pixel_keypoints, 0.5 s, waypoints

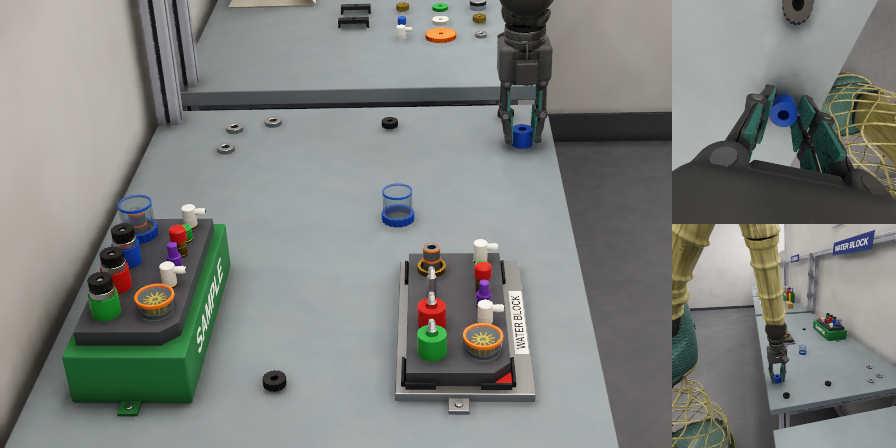R 301 -157 1750, 6 86 51, 100 -2 -8, 32. Camera 1684, -5 -85 -52

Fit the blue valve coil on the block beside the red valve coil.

R658263391641378395673377395
